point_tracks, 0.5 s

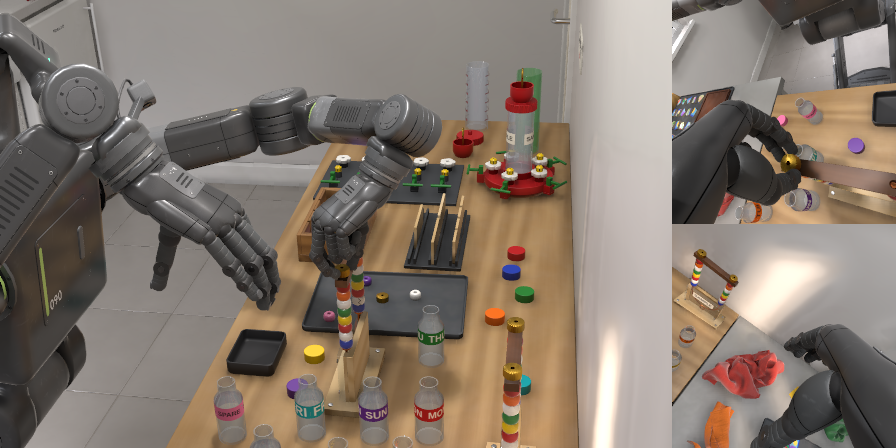R -124 60 955, 5 89 46, 98 5 -20, 96, tips 15 -12 123, 21 106 124, 4 106 125, -13 107 122, -28 104 102. L 8 58 1350, 5 89 46, 90 -24 36, 14, tips 15 -32 124, 24 -61 126, 7 -61 126, -10 -40 63, -21 -39 57. Base. Camera 914, -5 -89 -46
0: (198.7, 174.2, 0.901)
1: (158.6, 279.1, 0.967)
2: (267.8, 285.7, 0.944)
3: (0.015, -0.012, 0.123)
4: (0.021, 0.106, 0.124)
5: (0.004, 0.106, 0.125)
6: (-0.013, 0.107, 0.122)
7: (-0.028, 0.104, 0.102)
10: (336.4, 187.8, 1.295)
11: (351.5, 260.4, 1.356)
12: (330.1, 266.6, 1.344)
13: (0.015, -0.032, 0.124)
14: (0.024, -0.061, 0.126)
15: (0.007, -0.061, 0.126)
16: (-0.010, -0.040, 0.063)
17: (-0.021, -0.039, 0.057)
base: (0.000, 0.000, 0.000)

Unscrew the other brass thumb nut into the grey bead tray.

0: (198.7, 173.5, 0.901)
1: (158.6, 278.4, 0.967)
2: (267.7, 285.0, 0.944)
10: (335.8, 187.9, 1.296)
11: (342.0, 259.7, 1.360)
12: (338.7, 266.7, 1.343)
13: (0.017, -0.046, 0.120)
14: (0.023, -0.053, 0.123)
15: (0.006, -0.053, 0.123)
16: (-0.010, -0.040, 0.059)
17: (-0.021, -0.040, 0.053)
